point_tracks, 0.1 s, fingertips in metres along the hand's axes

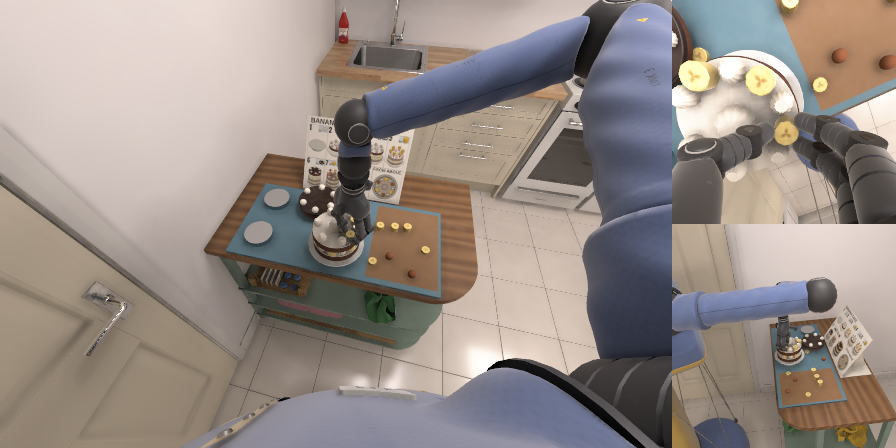R 44 24 808, 1 63 78, 73 53 -43, 20, tips 0 -22 177, 15 20 178, -15 21 178. Base. Head -8 51. Camera 1636, 0 -62 -78
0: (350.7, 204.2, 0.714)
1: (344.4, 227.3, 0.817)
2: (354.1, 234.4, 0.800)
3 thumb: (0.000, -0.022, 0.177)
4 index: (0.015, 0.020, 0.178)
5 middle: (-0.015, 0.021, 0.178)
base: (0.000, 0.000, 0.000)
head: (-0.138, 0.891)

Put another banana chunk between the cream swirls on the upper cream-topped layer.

0: (350.7, 204.2, 0.714)
1: (343.8, 226.9, 0.818)
2: (354.7, 234.8, 0.798)
3 thumb: (0.000, -0.024, 0.177)
4 index: (0.015, 0.023, 0.178)
5 middle: (-0.015, 0.023, 0.179)
